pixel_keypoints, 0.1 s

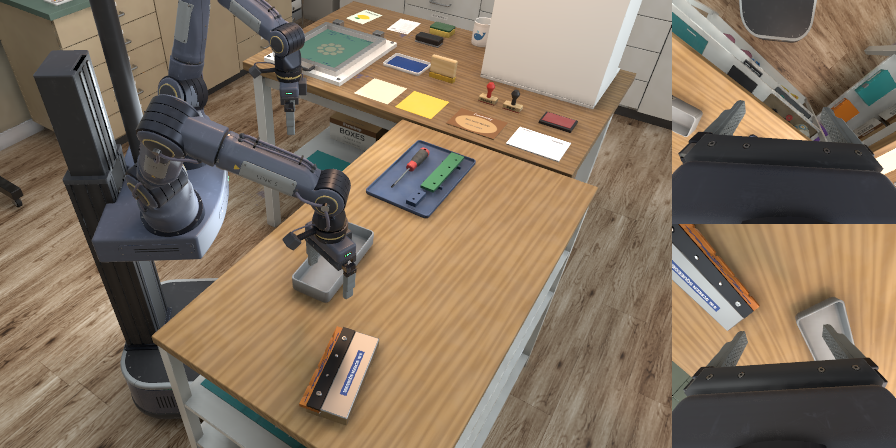R -13 108 1192, -1 75 67, -62 -53 58, 110. L -122 -287 1543, -1 75 66, -5 -66 75, 110. Camera 996, 1 -75 -66

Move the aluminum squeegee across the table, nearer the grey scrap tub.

R500558460524644467477595459 L452281500
